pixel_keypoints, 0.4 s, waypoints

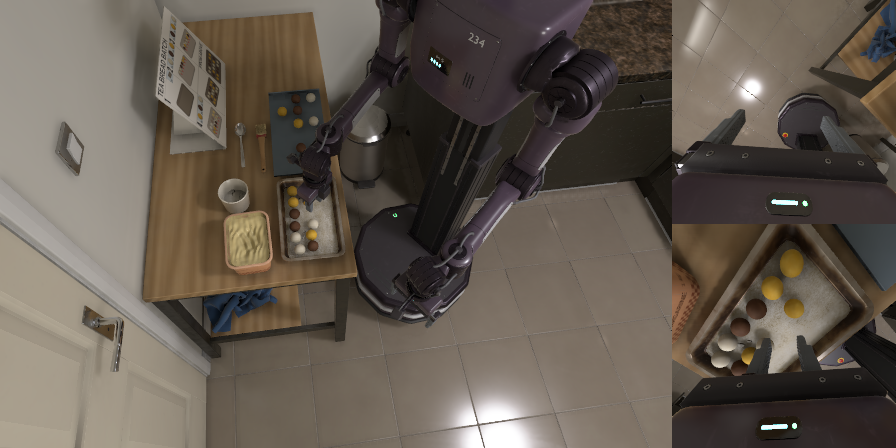R -67 -64 1351, -6 48 87, 58 -69 42, 36. L 196 213 1146, 0 49 87, -68 -64 36, 110. Base. Camera 2014, 1 -49 -87

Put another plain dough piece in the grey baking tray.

R488391546482438538486414545 L582597500 B500500500
